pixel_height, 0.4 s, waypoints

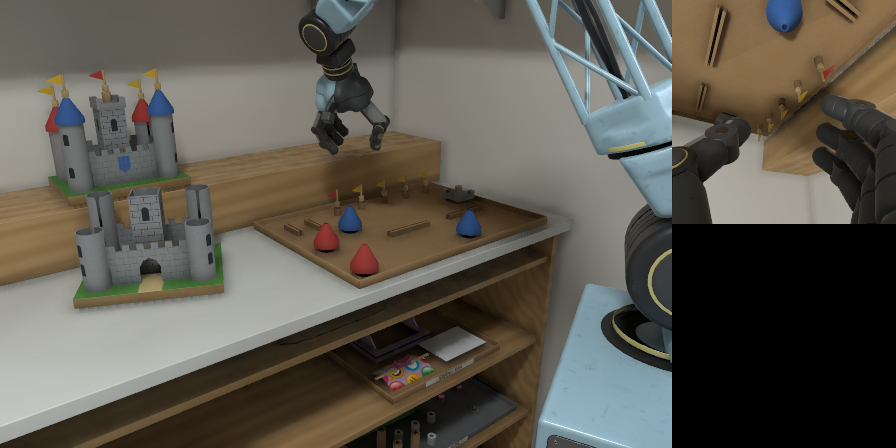R 40 245 1222, 20 85 48, -90 -4 44, 65, tips 0 -46 176, 30 43 178, 0 43 178, -30 43 178. Camera 455, -1 34 94, 100 2 0

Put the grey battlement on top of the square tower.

R406142184499531501501t500500500r500500500
